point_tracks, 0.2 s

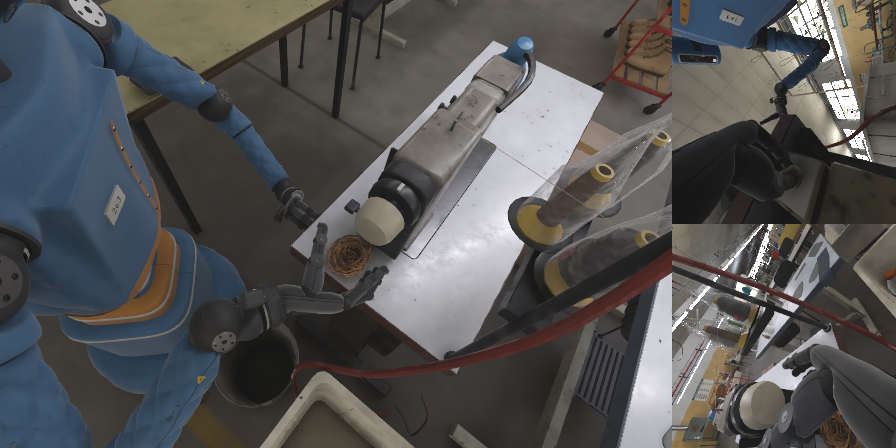R 23 46 530, 48 -77 42, 77 60 21, 96, tips 17 -13 122, 29 106 123, 6 107 125, -18 107 121. L -52 12 882, 78 57 -25, 30 0 95, 4, tips 15 -38 123, 24 -57 124, 6 -61 125, -13 -53 121. Camera 1442, 9 -50 -86
0: (311.0, 318.6, 0.479)
1: (321.3, 230.2, 0.518)
2: (376.7, 272.5, 0.542)
3: (0.017, -0.013, 0.122)
4: (0.029, 0.106, 0.123)
5: (0.006, 0.107, 0.125)
6: (-0.018, 0.107, 0.121)
10: (281.8, 202.5, 0.912)
11: (316.9, 227.4, 0.893)
12: (313.7, 227.6, 0.870)
13: (0.015, -0.038, 0.123)
14: (0.024, -0.057, 0.124)
15: (0.006, -0.061, 0.125)
16: (-0.013, -0.053, 0.121)

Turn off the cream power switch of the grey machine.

0: (310.8, 318.6, 0.479)
1: (321.2, 230.2, 0.517)
2: (376.5, 272.5, 0.542)
4: (0.029, 0.106, 0.124)
10: (281.3, 202.4, 0.909)
11: (316.3, 227.4, 0.889)
12: (313.6, 227.5, 0.870)
13: (0.023, -0.073, 0.104)
14: (0.022, -0.038, 0.115)
15: (0.006, -0.048, 0.119)
